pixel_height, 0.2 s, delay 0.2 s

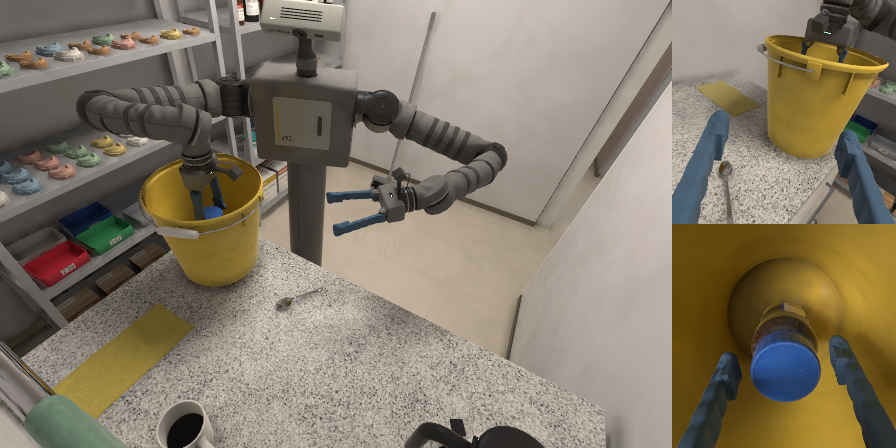R -288 585 668, 0 100 0, -12 0 -99, 90. L 31 522 632, -97 17 -14, -14 0 99, 108. Camera 746, 4 66 75, 100 -6 0

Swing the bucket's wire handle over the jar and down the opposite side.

R208205197501500498500 L334212224
